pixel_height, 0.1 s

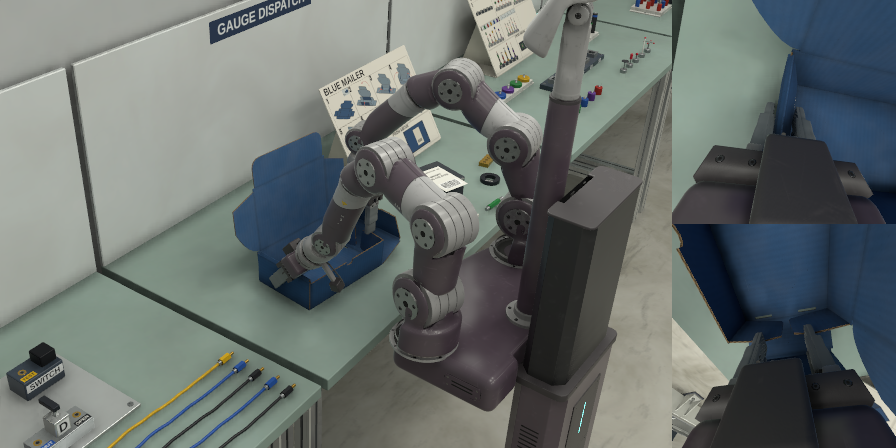R 74 1090 1763, 0 100 0, -75 0 67, 55. L -101 1134 1599, -48 76 44, 67 0 74, 28. Base. Camera 1174, 1 53 85, 100 -2 0

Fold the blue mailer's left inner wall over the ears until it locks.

R359224078499500499501 L280278035500500500472 B500500500
